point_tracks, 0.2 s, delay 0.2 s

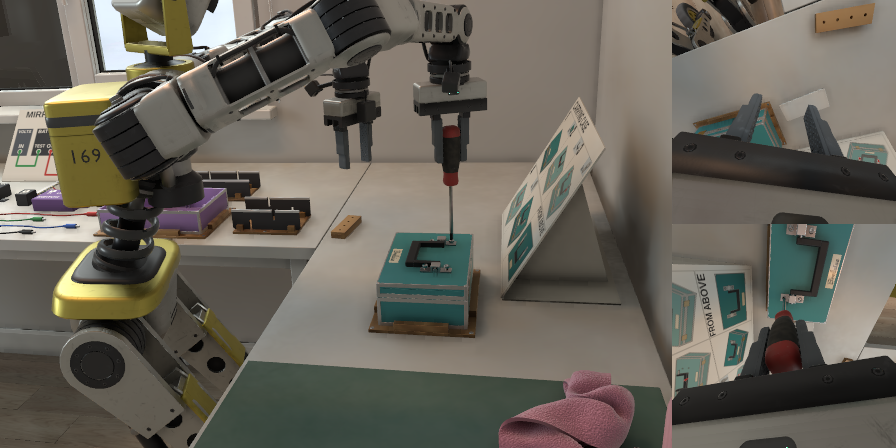R 191 -116 1181, 7 94 34, -99 10 -8, 29. L 37 -125 1356, 6 94 35, 68 -30 67, 52. Base. Camera 552, -6 -94 -34
0: (448.5, 80.9, 1.141)
1: (464.0, 151.9, 1.183)
2: (435.2, 154.6, 1.179)
10: (350.9, 95.1, 1.314)
11: (366.7, 153.3, 1.380)
12: (341.8, 162.1, 1.331)
base: (0.000, 0.000, 0.000)

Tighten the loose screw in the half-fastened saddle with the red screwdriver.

0: (448.6, 82.1, 1.142)
1: (455.7, 154.0, 1.182)
2: (443.5, 154.8, 1.182)
10: (351.2, 95.1, 1.314)
11: (366.9, 153.3, 1.380)
12: (342.0, 162.1, 1.331)
